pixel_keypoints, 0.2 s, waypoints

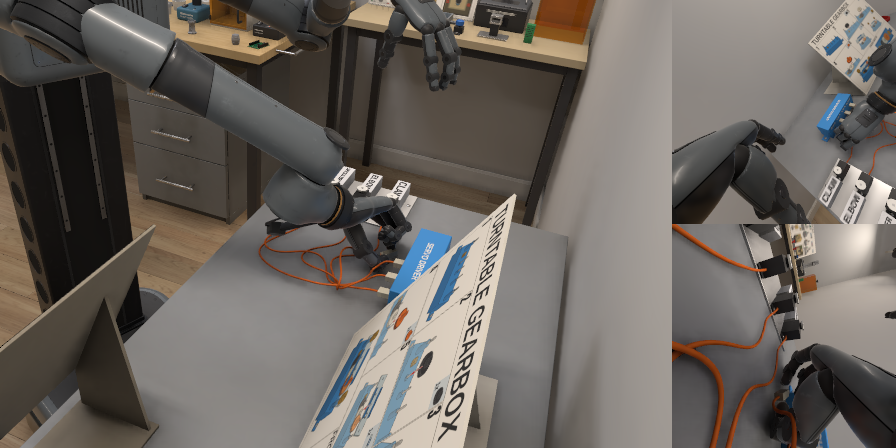R 91 52 950, 56 78 28, 48 -58 66, 12, tips 18 27 108, 26 66 109, 6 44 75, -13 41 67. L 123 -253 984, -8 83 55, -71 -44 56, 96, tips 17 13 122, 29 -106 123, 6 -107 125, -18 -107 121. Base. Camera 564, 8 -83 -55

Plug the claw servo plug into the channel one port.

R514461502551557504559542500t500500500i501500500m500500500r500500500 L584158500 B500500500
